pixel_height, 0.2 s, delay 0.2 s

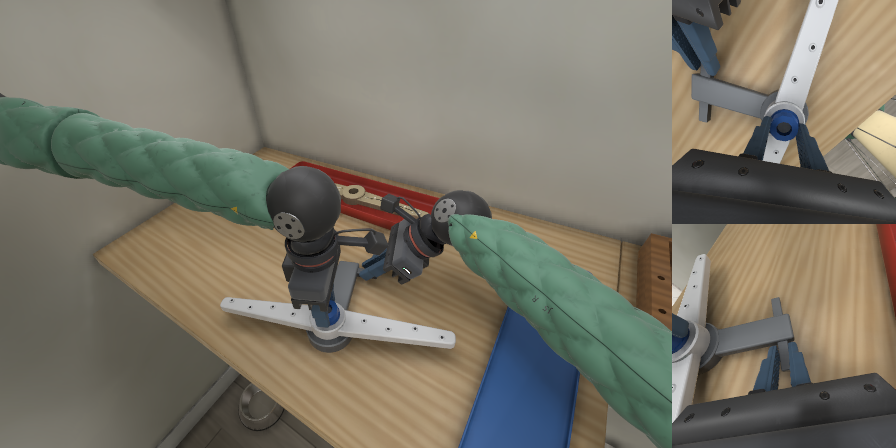R 14 481 428, -70 69 18, 26 0 97, 14. L -62 433 311, 0 100 1, -18 1 -98, 35. Camera 499, -7 64 76, 99 10 0

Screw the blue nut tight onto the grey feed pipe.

R367268019500501500486 L324307066499595500465
